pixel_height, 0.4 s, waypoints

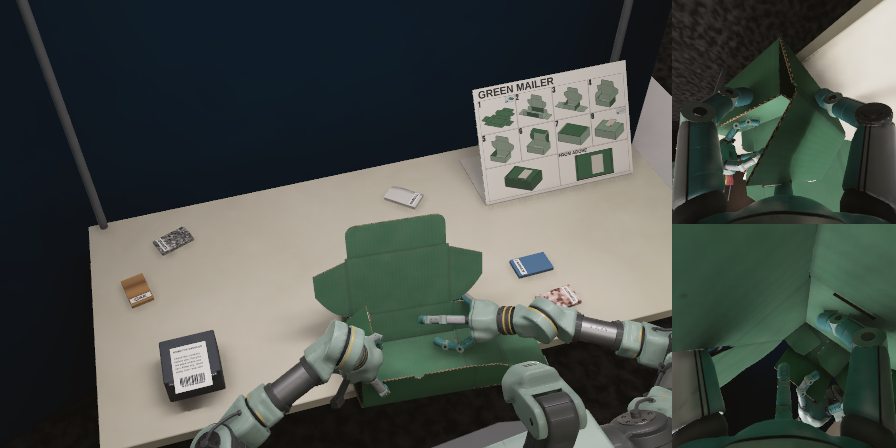R 156 1349 1047, -87 38 32, -28 15 -95, 86, tips 0 -52 147, 41 25 147, -46 26 147. L 9 1324 911, 21 89 40, -98 22 4, 65, tips 0 47 146, 41 -23 146, -24 -15 142. Base. Camera 1409, -3 70 71, 100 4 0

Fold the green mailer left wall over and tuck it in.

R435321057501499498516t500500500i524509496m500500500 L368367084501499500488t500486498i483511497m491498504 B500500500
